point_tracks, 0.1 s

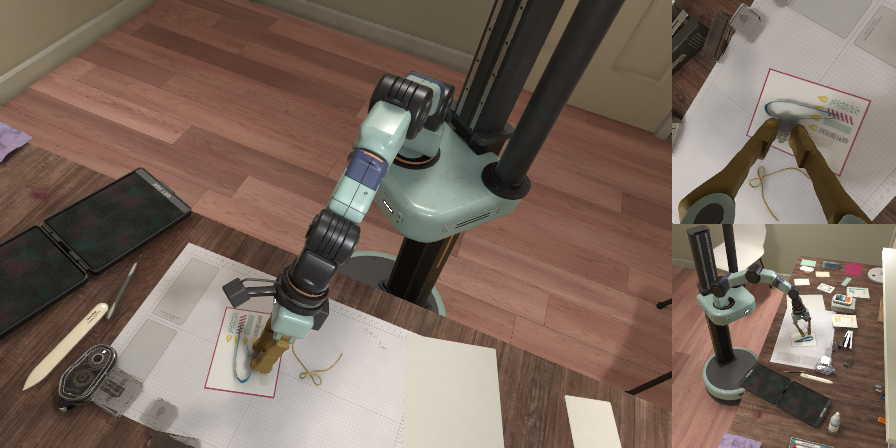R -101 182 720, -43 75 51, -4 -58 82, 16. Camera 700, 12 -64 -76
0: (296.8, 295.1, 0.659)
1: (262.2, 362.9, 0.705)
2: (264.1, 343.0, 0.734)

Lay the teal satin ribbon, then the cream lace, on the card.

0: (296.9, 294.8, 0.659)
1: (262.3, 362.6, 0.705)
2: (264.1, 342.8, 0.734)
